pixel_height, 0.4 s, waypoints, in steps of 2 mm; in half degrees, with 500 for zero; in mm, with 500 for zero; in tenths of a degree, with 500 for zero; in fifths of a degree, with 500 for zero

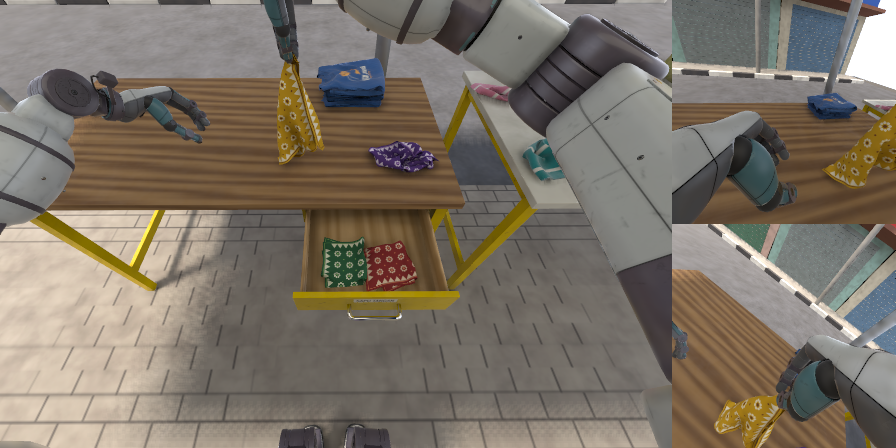R -107 267 637, 0 100 -1, -17 1 99, 0, tips 22 52 151, 30 69 154, 6 65 152. L -369 440 604, 61 79 3, 3 1 -100, 40, tips 21 -28 153, 30 -88 155, 6 -88 155. Base. Head 0 56. Camera 1406, 0 83 56, 100 0 0

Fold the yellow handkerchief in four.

R285040582499502500500t503521491i499483493m501497498 L198130483500497496501t500500500i500500500m500501500 B500500500 E500500
